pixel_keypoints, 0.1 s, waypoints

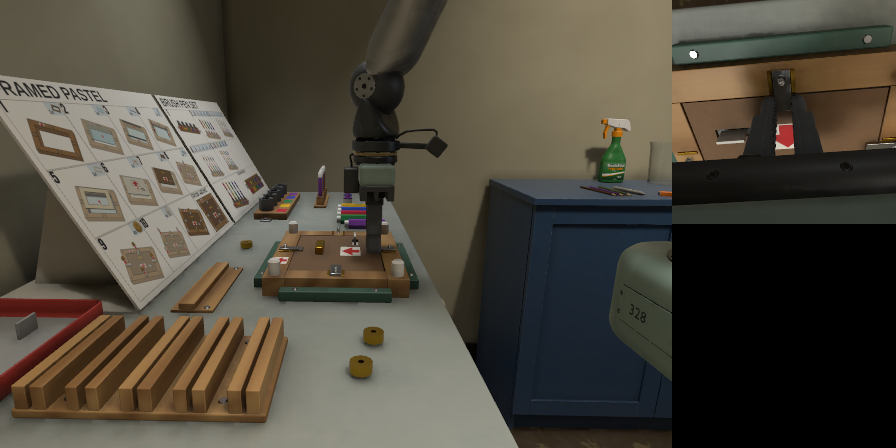R 56 29 653, 0 97 23, -2 23 -97, 13. Base. Camera 219, 0 -97 -23

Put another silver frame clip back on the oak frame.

R537407500535520509536532493 B500501500
